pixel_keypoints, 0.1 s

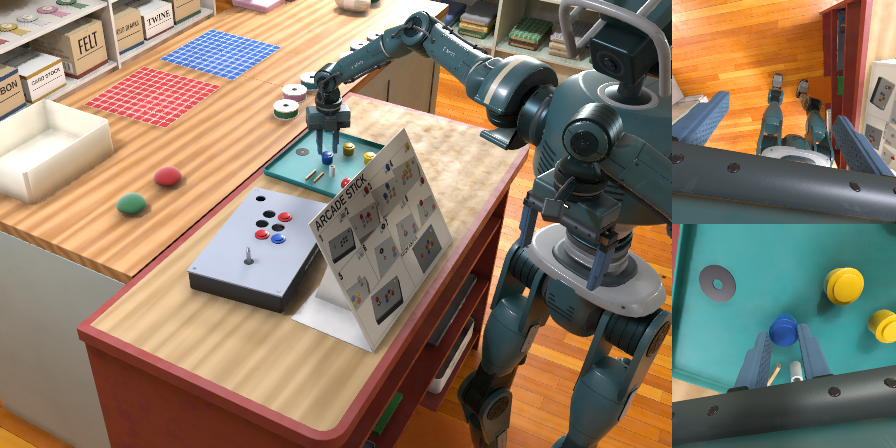R -23 -202 2035, -3 80 61, 98 -9 16, 29. L 320 50 1088, -3 80 60, -64 -48 61, 110. Base. Camera 1114, 2 -80 -60

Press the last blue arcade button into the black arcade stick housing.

R491331502482390502499388502 L738448500 B500500500
